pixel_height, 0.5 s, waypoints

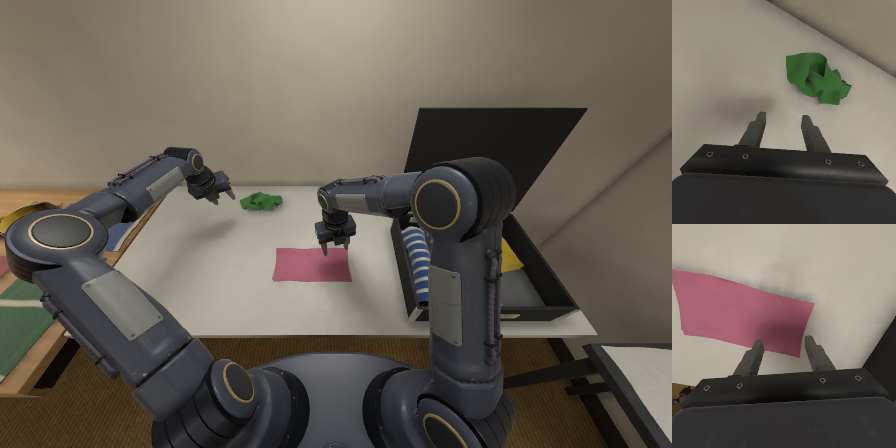R -1 592 413, 0 100 0, 95 0 32, 59. L -396 538 588, -1 93 38, 94 -13 32, 50. Base. Head 0 49. Camera 686, 0 75 66, 100 0 0

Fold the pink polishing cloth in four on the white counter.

R313256045500531500500 B500500500 E499500
